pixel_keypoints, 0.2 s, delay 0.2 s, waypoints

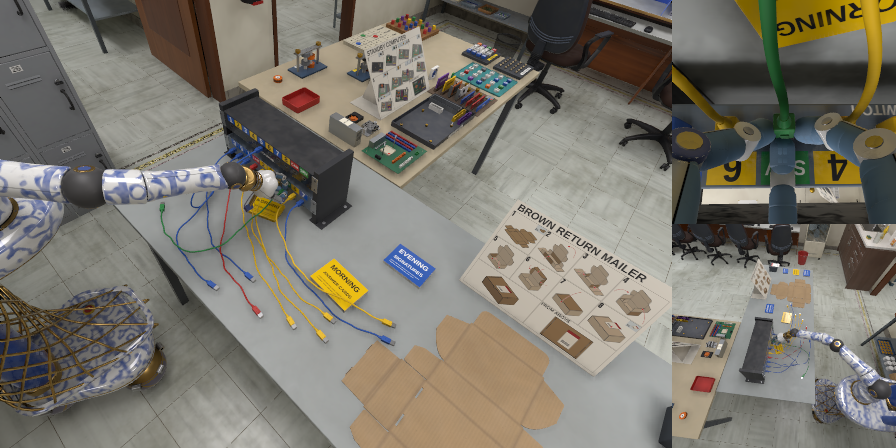R -178 -119 1197, 41 5 91, -38 -90 22, 9, tips 0 -15 145, 14 8 145, -5 2 145. Base. Camera 944, 8 -64 -77

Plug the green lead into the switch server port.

R422440495446457494442441496t500499500i501499500m499501500 B500499500
